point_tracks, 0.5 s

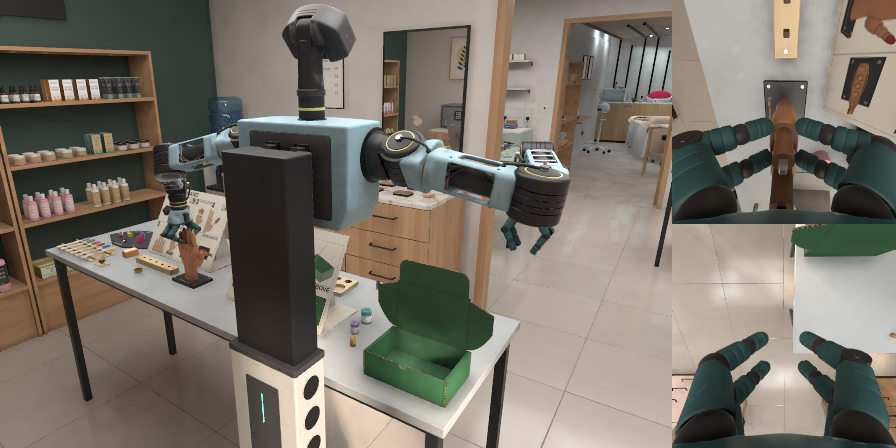R 466 51 1138, 1 95 30, -81 -17 57, 31, tips 19 -24 131, 19 24 131, -19 24 131, -19 -24 131. L -562 73 1699, 2 96 28, 59 -23 77, 18, tips 19 17 108, 19 -17 107, -19 -18 108, -19 18 108. Base. Camera 1515, -1 -95 -30
0: (530.3, 196.5, 1.102)
1: (535.8, 245.9, 1.123)
2: (514.0, 241.9, 1.153)
3: (0.019, -0.024, 0.131)
4: (0.019, 0.024, 0.131)
5: (-0.019, 0.024, 0.131)
6: (-0.019, -0.024, 0.131)
10: (178.3, 211.3, 1.666)
11: (186.2, 241.5, 1.714)
12: (177.5, 244.3, 1.685)
13: (0.019, 0.017, 0.108)
14: (0.019, -0.017, 0.107)
15: (-0.019, -0.018, 0.108)
16: (-0.019, 0.018, 0.108)
base: (0.000, 0.000, 0.000)

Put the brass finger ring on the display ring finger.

0: (530.4, 196.5, 1.102)
1: (535.8, 246.0, 1.123)
2: (514.1, 241.9, 1.152)
10: (178.3, 211.4, 1.666)
11: (188.1, 241.0, 1.720)
12: (175.5, 245.0, 1.678)
13: (0.019, 0.025, 0.110)
14: (0.019, -0.026, 0.111)
15: (-0.019, -0.025, 0.110)
16: (-0.019, 0.025, 0.110)
